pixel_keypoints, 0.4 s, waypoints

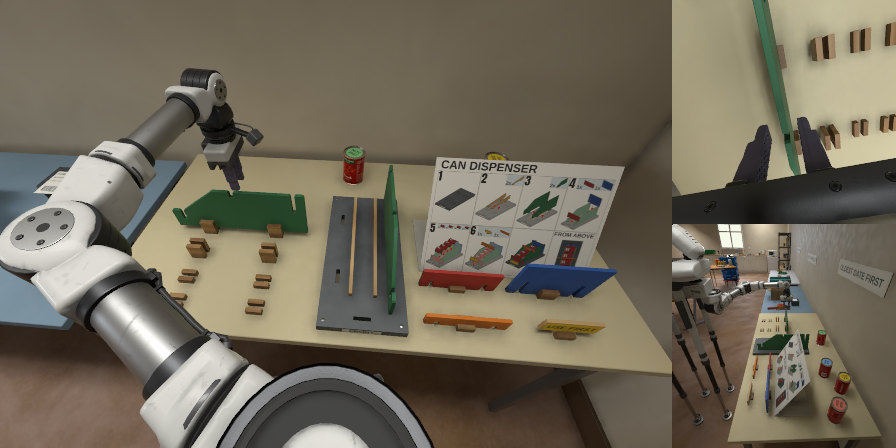R -248 -109 699, 1 67 74, -4 74 -67, 30. Base. Head -5 48. Camera 651, 0 -67 -74

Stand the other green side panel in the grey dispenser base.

R396409586410455574405474578 B500500500 E500500
